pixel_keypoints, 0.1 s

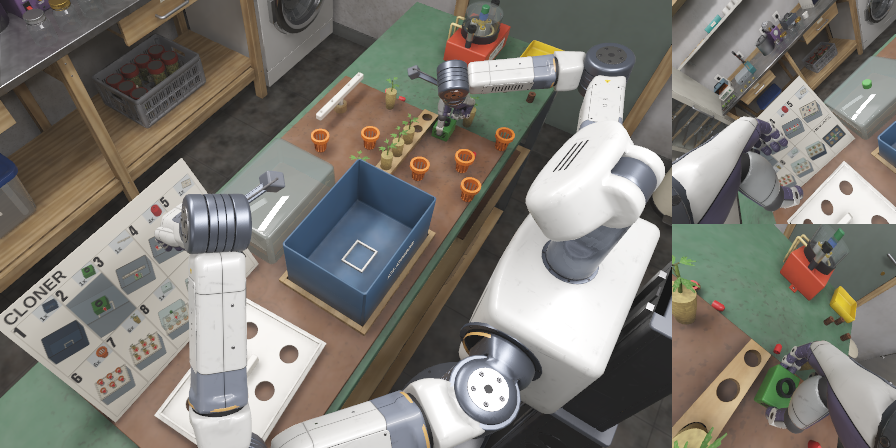R 291 -266 1371, -7 67 74, 51 -62 60, 51, tips 15 14 124, 24 80 125, 6 80 125, -10 40 63, -21 39 57. L -203 41 807, 0 57 82, 71 58 -40, 59, tips 15 -10 124, 21 -85 126, 4 -84 125, -12 -85 122, -27 -87 109. Base. Camera 1022, -1 -57 -82

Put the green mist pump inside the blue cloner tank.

R618270474604339478611323473t502526495i499485498m500486497r500500498l501501498 L353469500388561499355514501t500500500i500500500m500500500l499500500
